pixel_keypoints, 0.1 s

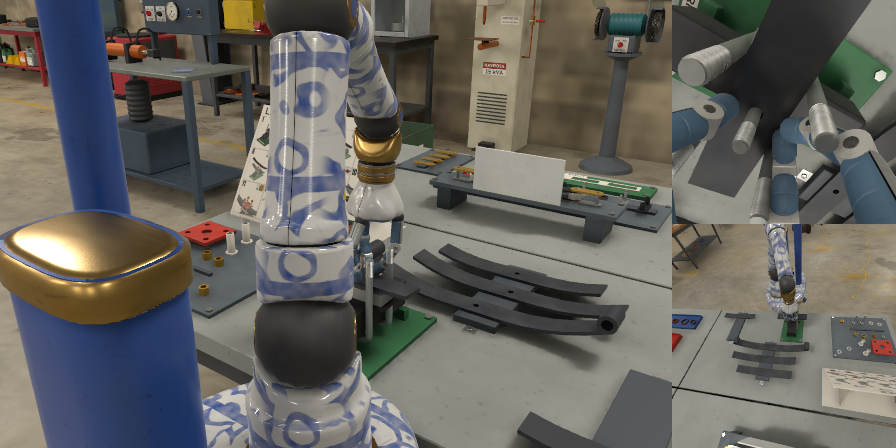R 61 71 1027, -2 95 32, 61 -24 75, 20, tips 0 -43 145, 5 3 145, -4 3 146. Base. Camera 1441, -2 -93 -38

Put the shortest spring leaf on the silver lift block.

R536462496523573491546554508t500543482i458475442m544474438 B500500500
